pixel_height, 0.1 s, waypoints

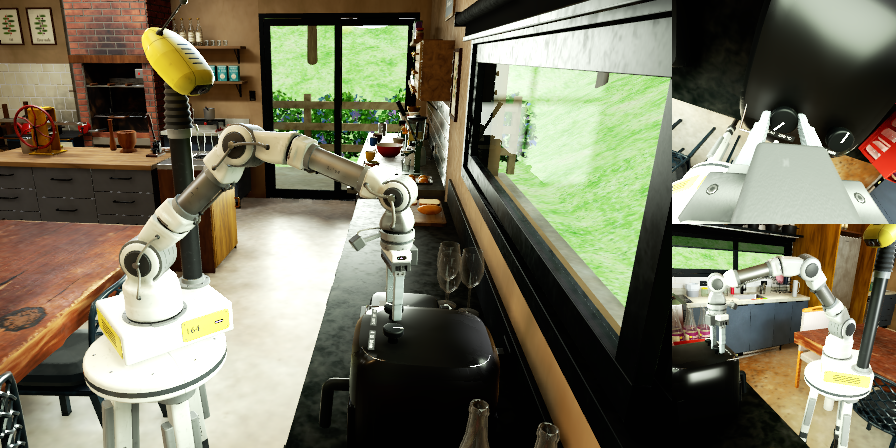R 119 492 945, 0 100 0, 17 0 -99, 39. Camera 800, 0 31 95, 100 0 0

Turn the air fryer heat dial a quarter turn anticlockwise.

R392307309500460500461
